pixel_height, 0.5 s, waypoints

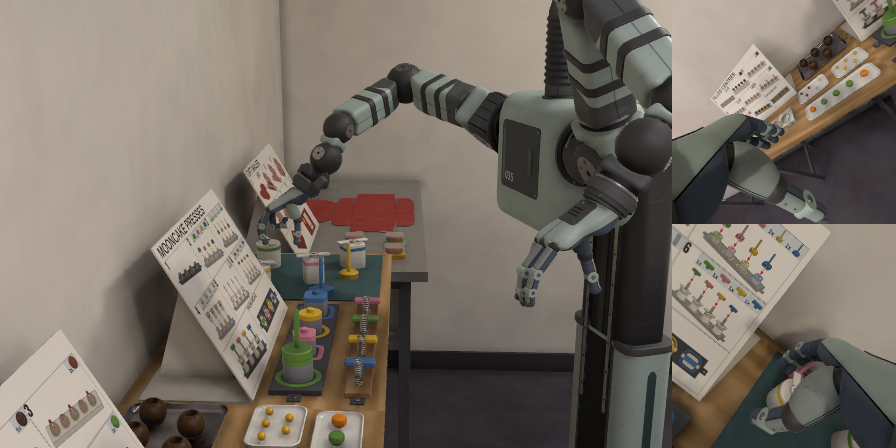R -127 499 1698, -2 97 -25, -100 0 8, 54, tips 13 6 104, 20 72 105, 6 73 105, -8 34 56. L 271 351 956, 0 100 0, 97 0 25, 81, tips 13 10 103, 18 -89 104, 3 -89 105, -11 -90 102. Base. Camera 625, 0 26 96, 100 2 0

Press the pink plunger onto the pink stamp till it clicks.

R223241100501501500501t500500500i500500500m500501500r500501500 L558289273500500500500 B500500500
